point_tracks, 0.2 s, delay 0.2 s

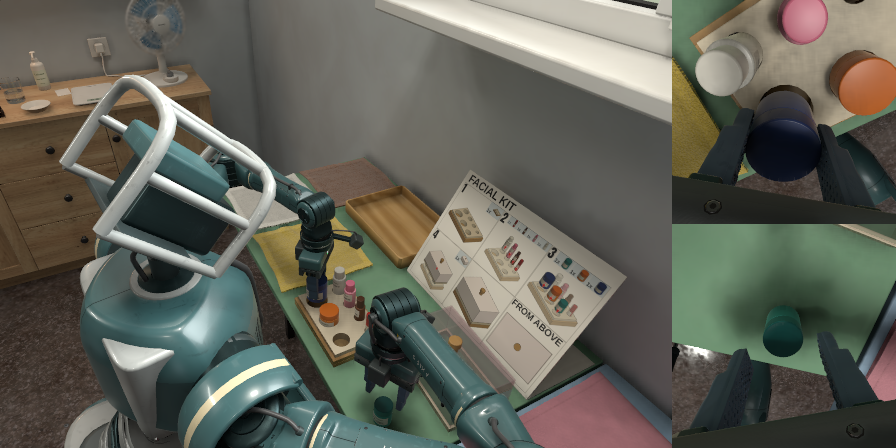R 88 302 849, -1 81 59, 82 34 -46, 51. L -42 140 1082, -1 81 59, -27 57 -78, 47. Base. Camera 823, 1 -81 -59
0: (389.8, 348.1, 0.779)
1: (367.6, 382.3, 0.865)
2: (402.3, 402.7, 0.832)
10: (315.8, 243.1, 1.011)
11: (311.9, 294.5, 1.056)
12: (320.7, 274.9, 1.108)
base: (0.000, 0.000, 0.000)

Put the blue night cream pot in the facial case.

10: (316.0, 245.1, 1.012)
11: (312.4, 295.4, 1.059)
12: (320.4, 277.5, 1.107)
